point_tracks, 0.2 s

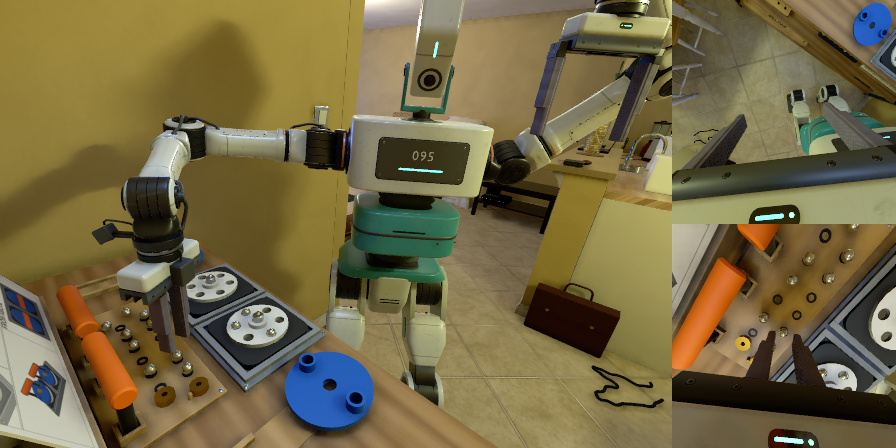R -285 200 556, -7 92 38, 20 -36 91, 28. L 416 -160 540, -7 93 37, -100 -7 0, 128. Base. Camera 1272, 7 -93 -37
0: (164.5, 278.0, 0.511)
1: (164.4, 345.8, 0.534)
2: (182.7, 327.1, 0.579)
10: (604.4, 51.3, 0.495)
11: (534.4, 126.9, 0.540)
12: (620.4, 133.3, 0.540)
base: (0.000, 0.000, 0.000)

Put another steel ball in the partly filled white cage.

0: (164.4, 279.7, 0.512)
1: (163.8, 347.6, 0.535)
2: (182.2, 328.8, 0.579)
10: (604.4, 51.3, 0.495)
11: (534.5, 126.9, 0.540)
12: (620.4, 133.3, 0.540)
